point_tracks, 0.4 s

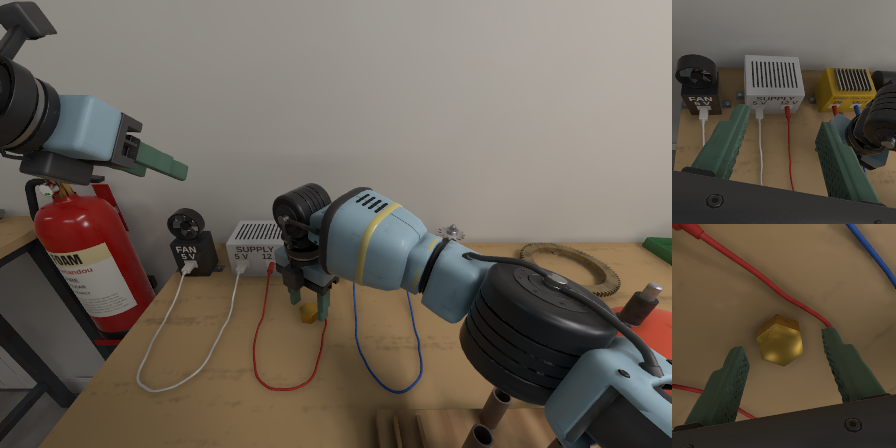R -53 158 523, -1 87 50, 81 29 -50, 59. L -229 -71 341, 20 14 97, 97 12 -22, 54. Base. Camera 435, 0 -86 -50
0: (304.8, 254.4, 0.463)
1: (293.0, 295.5, 0.543)
2: (324.0, 313.7, 0.503)
10: (32.5, 118.2, 0.225)
11: (179.2, 169.6, 0.333)
12: (131.4, 165.5, 0.349)
base: (0.000, 0.000, 0.000)

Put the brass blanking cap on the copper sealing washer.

0: (304.4, 262.4, 0.474)
1: (293.1, 301.4, 0.554)
2: (323.3, 319.9, 0.514)
10: (32.3, 117.9, 0.225)
11: (179.2, 169.4, 0.333)
12: (131.4, 165.4, 0.349)
